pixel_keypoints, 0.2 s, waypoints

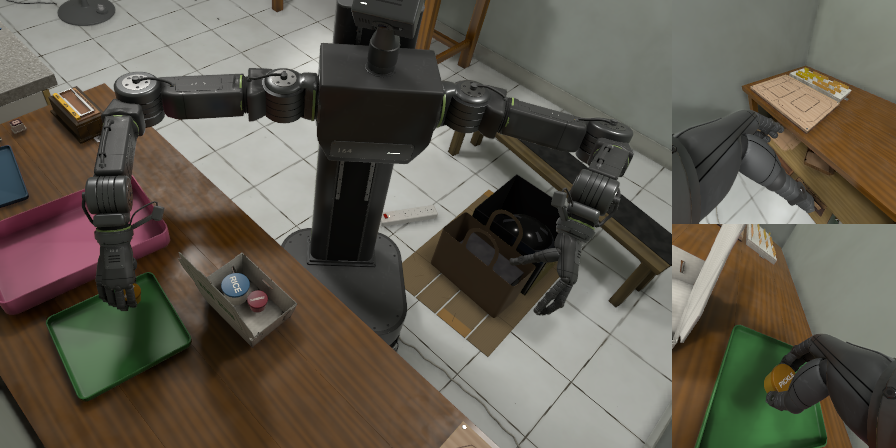R -392 135 1040, -9 64 76, 15 76 -63, 29, tips 13 18 105, 17 59 105, 3 59 106, -10 53 102, -23 55 92. L 349 111 988, -74 51 44, -30 -84 46, 81, tips 13 10 103, 18 -89 104, 3 -90 105, -11 -90 102, -24 -88 86. Base. Camera 994, 9 -64 -76

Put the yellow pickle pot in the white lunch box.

R321476549332526540328546549t500511498i500493499m500496499r500500500l500500500 L751542500676553500702627500 B500500500
